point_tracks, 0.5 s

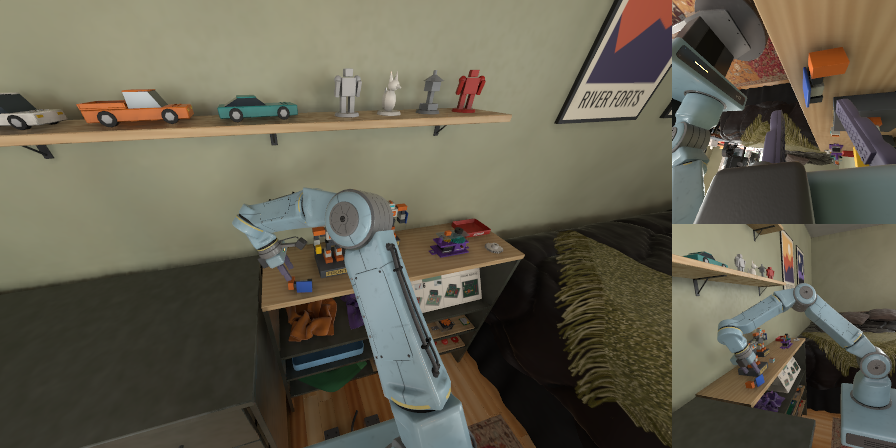R -143 154 667, 40 84 36, -10 -36 93, 53. Base. Camera 587, 0 -84 -55
0: (266.0, 242.1, 0.623)
1: (285.6, 282.0, 0.633)
2: (288.0, 268.1, 0.700)
base: (0.000, 0.000, 0.000)

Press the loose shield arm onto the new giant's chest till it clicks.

0: (245.6, 245.6, 0.661)
1: (272.7, 278.3, 0.666)
2: (277.4, 264.8, 0.733)
